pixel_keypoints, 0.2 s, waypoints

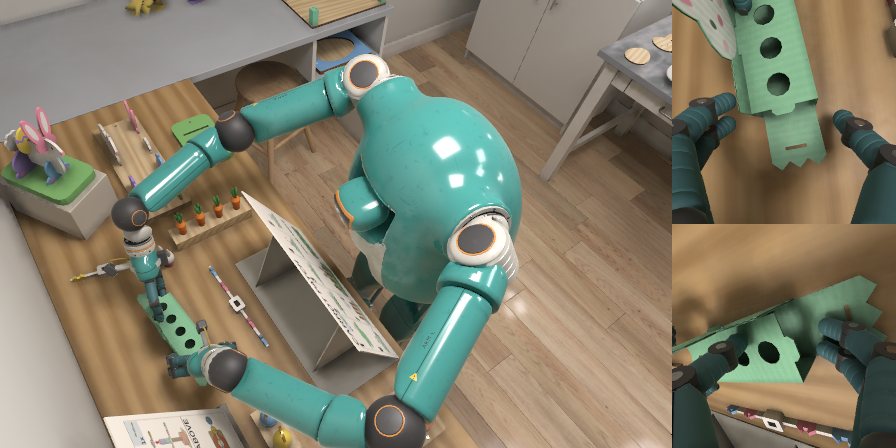R -404 184 1143, 8 87 48, -33 -43 84, 62, tips 0 -41 145, 12 38 146, -12 38 147. L -293 279 1068, -47 11 88, 85 -21 48, 87, tips 0 53 146, 12 -49 147, -12 -52 147. Base. Camera 1899, 7 -58 -81

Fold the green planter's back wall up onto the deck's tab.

R310558505326637511324608504t500504501i500501501m500502500 L379711490392686493342720493t500499500i500498500m500500500 B500500500
